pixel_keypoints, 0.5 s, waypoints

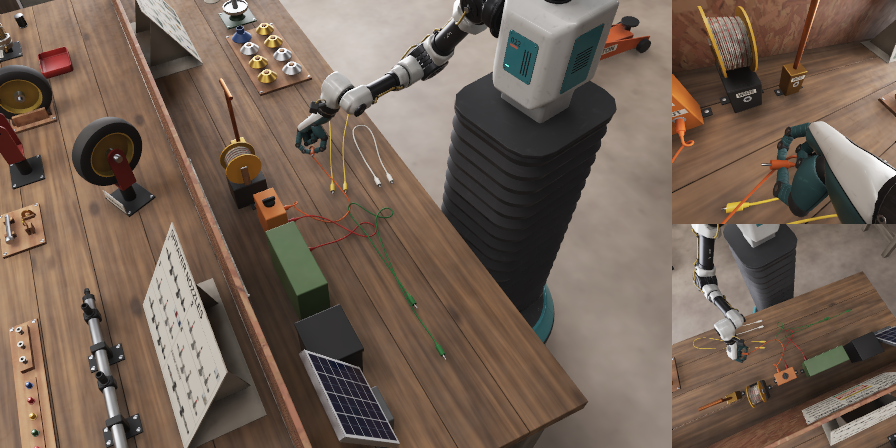R -67 -211 1768, 13 89 43, -85 -12 51, 1, tips 17 34 107, 25 54 110, 6 45 63, -10 43 57, -22 42 51. Base. Camera 1313, -5 -63 -78

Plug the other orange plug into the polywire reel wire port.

R466347486461403495459401493t503509495i496489492m500499500r500499500l500499501 B500500499
